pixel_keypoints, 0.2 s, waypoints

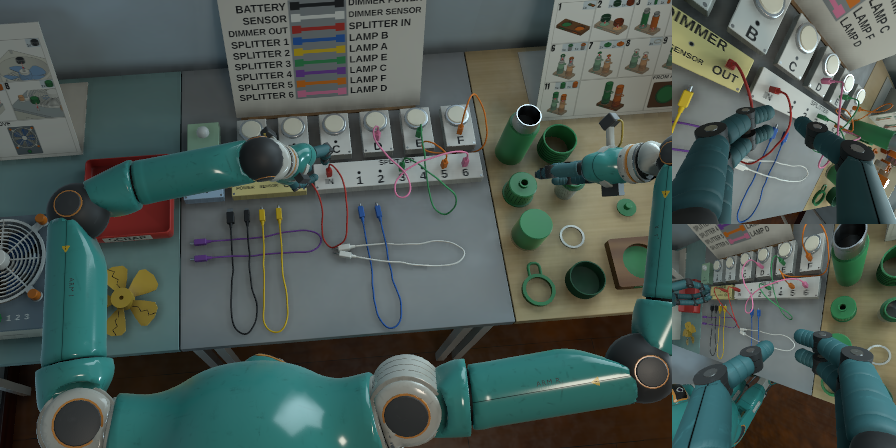R 370 -86 1099, -51 3 86, 86 -5 51, 21, tips 0 -19 146, 12 18 147, -12 19 147. L -38 -112 1257, 35 -3 93, 73 -61 -30, 21, tips 0 20 146, 12 -18 146, -12 -18 146. Base. Camera 1270, 0 -37 -93

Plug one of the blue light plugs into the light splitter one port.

R774413500705424500721424500t500500500i500500500m500501500 L481432497507417499489430499t500500500i500499500m500500500 B500500500
